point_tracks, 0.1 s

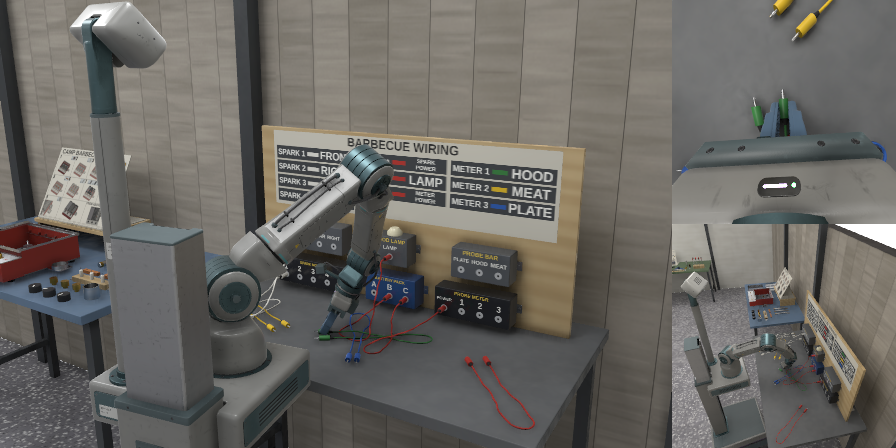R -29 280 1826, -45 84 30, 13 -28 95, 12. Camera 773, -2 -96 -27
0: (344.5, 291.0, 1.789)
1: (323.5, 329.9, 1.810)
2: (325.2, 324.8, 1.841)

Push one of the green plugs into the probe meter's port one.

0: (346.3, 283.3, 1.782)
1: (325.5, 321.4, 1.810)
2: (326.6, 318.3, 1.829)
